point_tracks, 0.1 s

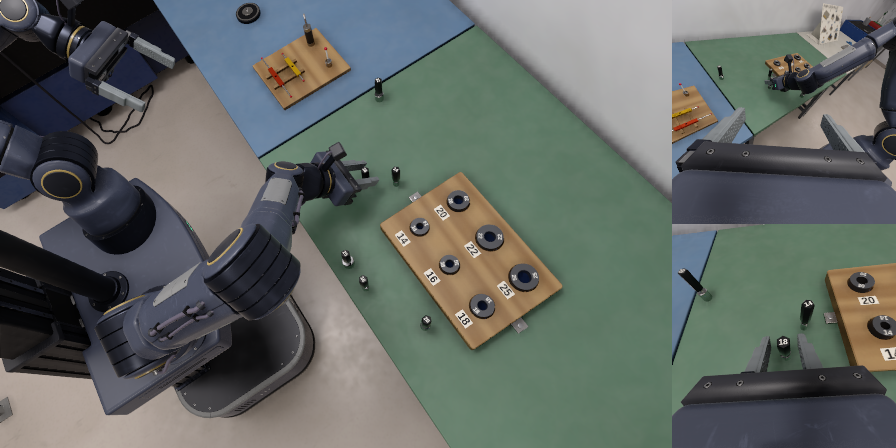R 66 -109 985, 73 -17 67, 53 76 -38, 38. L -328 -255 818, 88 42 24, -24 81 -53, 110. Base. Camera 925, -13 -37 -92
0: (324.3, 178.3, 0.905)
1: (358.1, 162.9, 0.996)
2: (372.9, 182.3, 0.974)
10: (84.9, 46.7, 0.789)
11: (135.0, 105.3, 0.784)
12: (168.0, 58.3, 0.852)
base: (0.000, 0.000, 0.000)

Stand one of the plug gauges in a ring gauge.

0: (324.4, 178.6, 0.905)
1: (362.9, 169.4, 0.989)
2: (368.1, 176.1, 0.982)
